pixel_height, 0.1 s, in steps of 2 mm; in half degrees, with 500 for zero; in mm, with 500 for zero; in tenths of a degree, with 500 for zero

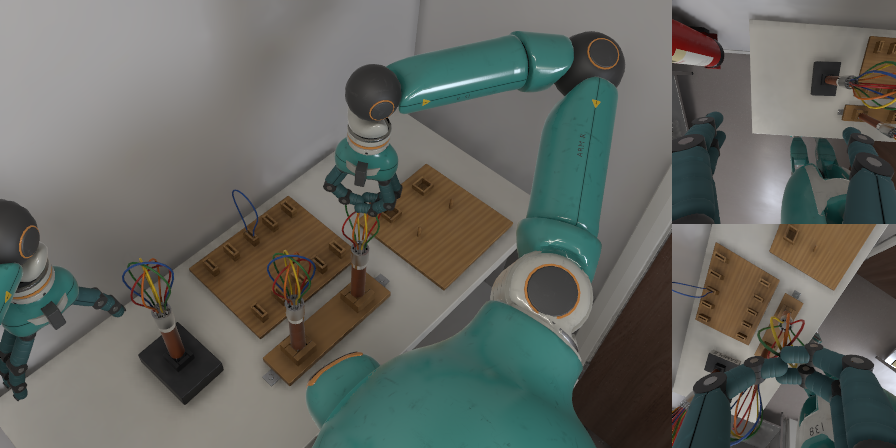R 39 860 685, -4 100 0, 97 4 -24, 0, tips 0 -5 126, 12 5 128, -12 -1 127. L -338 804 419, -2 100 0, 70 1 72, 126, tips 0 75 145, 12 -74 147, -12 -74 147. Base. Camera 1155, 0 80 60, 100 0 0

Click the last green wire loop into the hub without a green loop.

R361211142499500499500t500512493i500487495m500493495 L065343176500500500500 B500500500
